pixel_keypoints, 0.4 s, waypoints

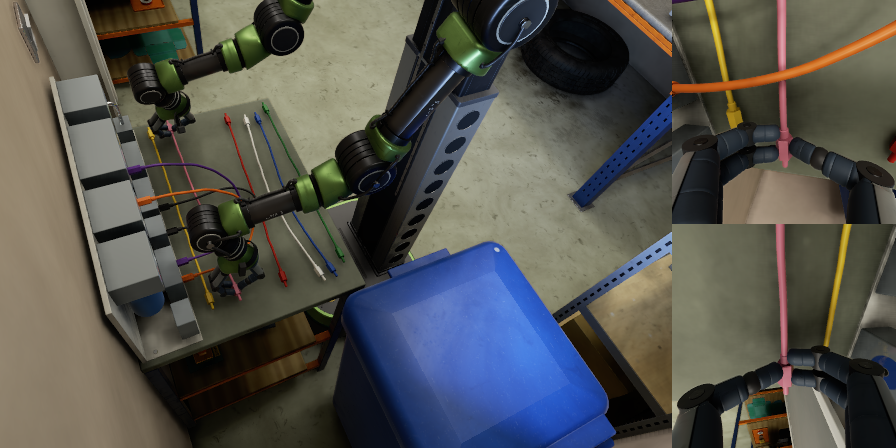R -472 -264 1347, -35 41 84, -82 30 -48, 4, tips 0 -9 126, 12 11 131, -12 13 131. L -240 156 1123, -20 70 68, 91 -13 40, 8, tips 0 13 128, 12 -12 131, -12 -12 130. Base. Camera 1084, 14 -52 -84

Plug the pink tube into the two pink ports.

R380298525376344516371344518t500520483i500480486m500478486 L453525520443569519435571521t500491494i500509495m500508495 B500500500
